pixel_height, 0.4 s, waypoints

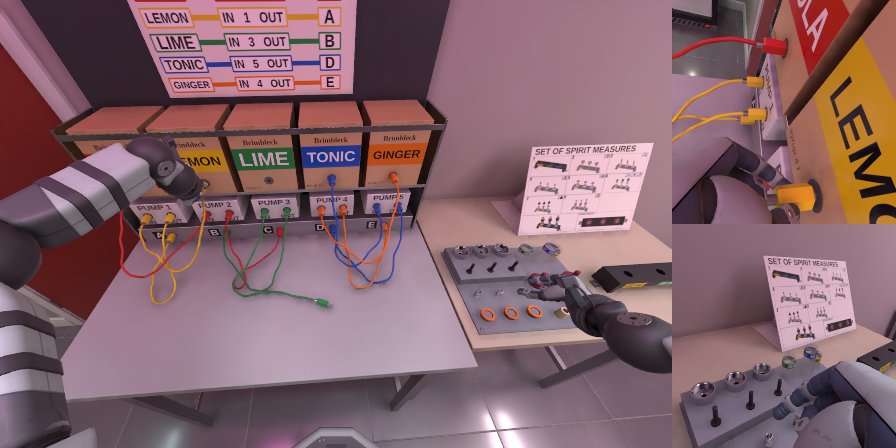R 406 457 274, -37 76 53, 82 0 57, 17, tips 13 18 104, 13 60 106, 5 36 62, -8 34 55. L -363 401 553, 19 44 88, 80 -59 12, 0, tips 9 -39 100, 12 -62 105, 6 -38 53, -9 -37 47. Base. Head 0 45. Camera 649, 0 71 71, 100 0 0

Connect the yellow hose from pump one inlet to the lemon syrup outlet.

R527285191500500500500t500500500i500500500m500500500r500500500 L205180254502501500500t510468475i513553465m500500499r500500499 B500500500
